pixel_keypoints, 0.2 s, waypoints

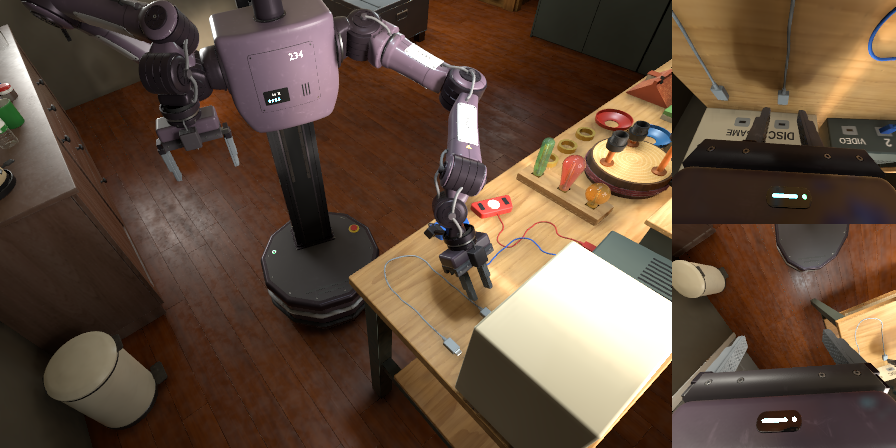R -270 -120 851, 10 66 75, 95 -28 12, 110. L 326 147 927, 41 86 30, 80 -50 33, 39. Base. Camera 891, -10 -66 -75

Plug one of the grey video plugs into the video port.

R349340500 L626535504650591503632613503 B500500500
